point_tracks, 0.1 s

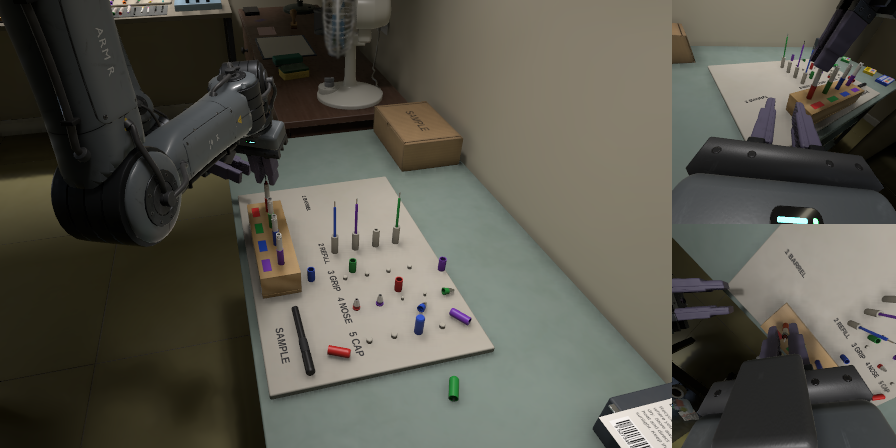R -134 -94 940, 7 62 78, 96 17 -22, 16. L -204 -112 1038, 90 40 -19, -40 55 -74, 26. Base. Camera 1409, 0 -80 -60
0: (253.6, 126.0, 0.846)
1: (257.3, 172.9, 0.944)
2: (274.5, 175.7, 0.936)
10: (192.6, 149.9, 1.061)
11: (233.9, 175.8, 1.021)
12: (245.5, 165.9, 1.055)
base: (0.000, 0.000, 0.000)

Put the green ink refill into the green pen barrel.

0: (253.4, 123.9, 0.844)
1: (257.1, 171.1, 0.941)
2: (274.3, 173.9, 0.933)
10: (192.7, 150.0, 1.061)
11: (234.0, 175.9, 1.021)
12: (245.6, 166.0, 1.055)
base: (0.000, 0.000, 0.001)
